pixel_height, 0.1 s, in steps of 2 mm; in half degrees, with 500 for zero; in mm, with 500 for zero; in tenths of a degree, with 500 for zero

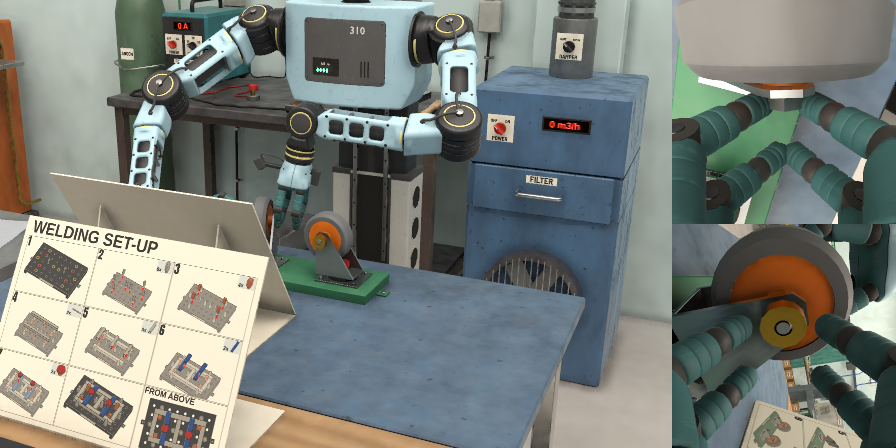R -200 593 1724, 97 1 -22, -3 -98 -18, 36, tips 18 -26 131, 19 26 131, -19 26 131, -19 -26 131. L -96 589 1726, -17 99 3, 16 0 99, 13, tips 19 15 131, 19 -14 130, -19 -4 130, -19 7 130. Base. Camera 1495, 0 33 95, 100 -1 0

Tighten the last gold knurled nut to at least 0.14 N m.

R238217457428500510499t500500500i500500500m500500500r500501500 L287220453500500500487t500489496i503518492m500516491r500484492 B500500500
